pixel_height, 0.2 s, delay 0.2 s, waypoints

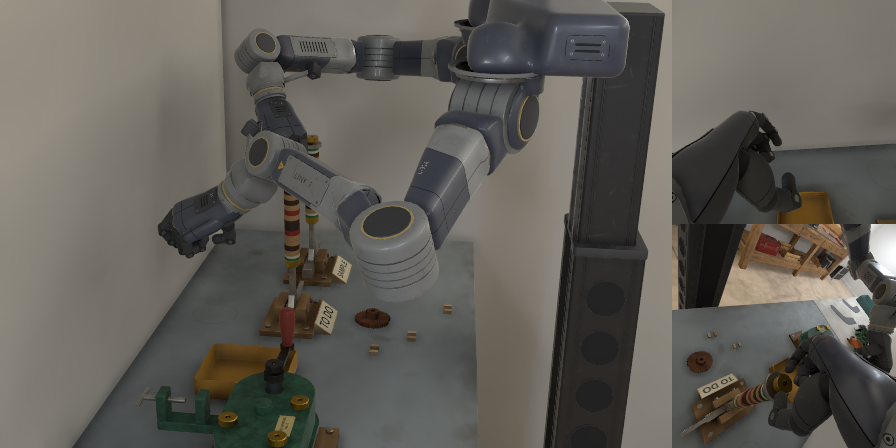R -77 489 1601, 1 100 0, 44 -1 -90, 16, tips 17 25 106, 17 69 108, 7 43 74, -10 40 66, -22 39 60. L -210 529 1349, -8 86 50, 99 0 15, 24, tips 16 -19 106, 17 -74 108, 7 -43 74, -10 -40 66, -21 -39 59. Base. Camera 782, 0 34 94, 100 -1 0

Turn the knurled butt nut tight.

R290174293500500500495t500502500i501493499m500500500r500500499l500501499 L198245253500499500501t500500500i500499500m500500500r500499499l500500500 B500501500
